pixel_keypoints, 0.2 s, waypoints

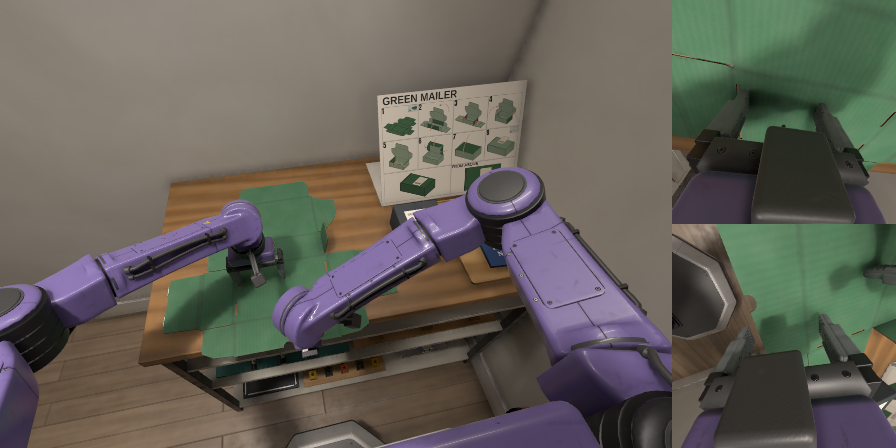R -63 220 691, -5 36 93, -18 -92 35, 94. L -183 126 774, 0 61 79, 98 -15 12, 94. Base. Head -12 52. Camera 1481, 0 -62 -79

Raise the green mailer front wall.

R468639507474687506467608506 L415539514449573512402585512 B500500500
